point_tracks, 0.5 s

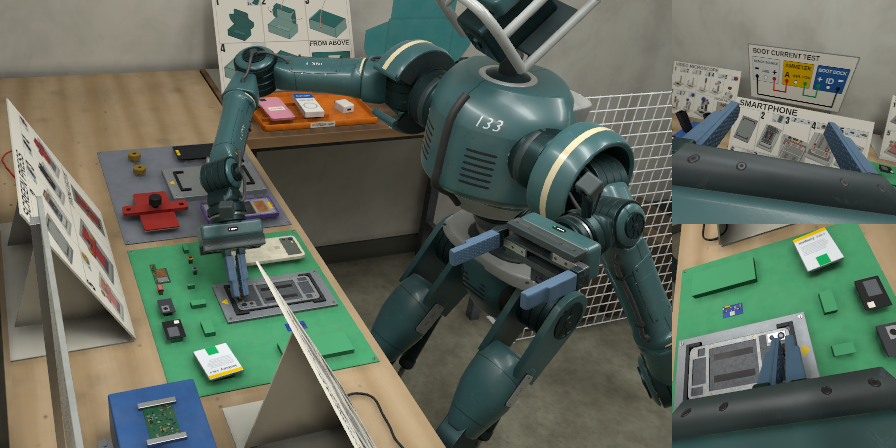R -170 117 1391, 18 97 -14, -93 12 -36, 6. L 184 60 919, -84 30 -46, -54 -36 76, 110. Base. Camera 862, 10 -85 -51
0: (227.9, 223.1, 1.407)
1: (245.7, 288.2, 1.395)
2: (231.6, 290.3, 1.386)
10: (564.5, 242.0, 0.974)
11: (455.6, 252.6, 0.968)
12: (533.2, 298.6, 0.870)
base: (0.000, 0.000, 0.000)

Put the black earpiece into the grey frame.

0: (227.7, 225.8, 1.410)
1: (243.9, 291.0, 1.397)
2: (233.0, 292.7, 1.390)
